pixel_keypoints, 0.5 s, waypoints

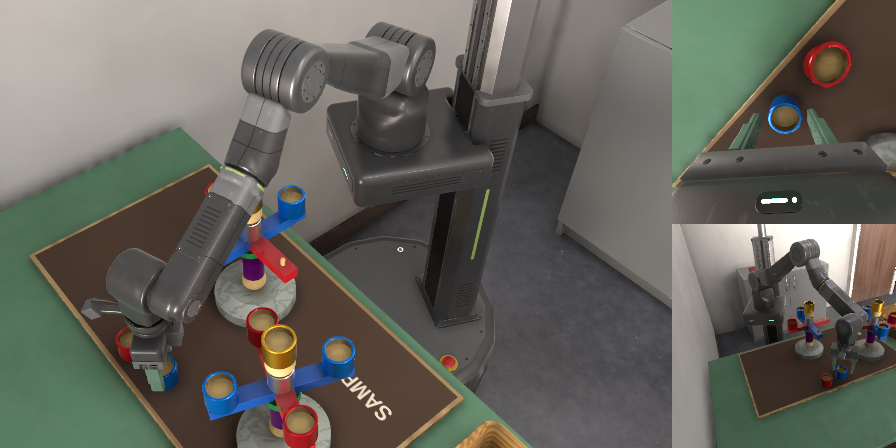R -290 234 1277, -3 69 73, 0 -73 69, 65. Base. Camera 1147, 2 -69 -73

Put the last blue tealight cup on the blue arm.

R317655511324750511332686510 B500500500
